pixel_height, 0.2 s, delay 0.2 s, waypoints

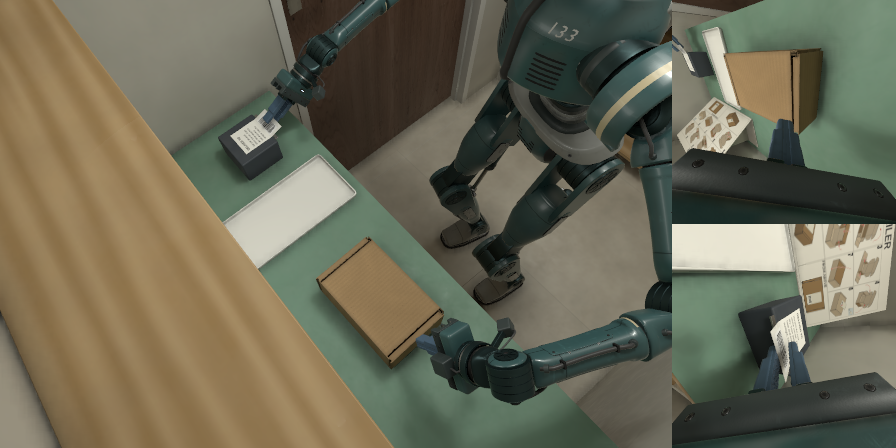R -267 969 776, -68 49 -54, -39 -87 -30, 14. L 68 914 194, -52 75 41, 27 60 -76, 0. Base. Camera 1060, -9 90 44, 99 10 0

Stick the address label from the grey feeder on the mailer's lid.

R270118091501499499486 L424342146500500500501 B500500500
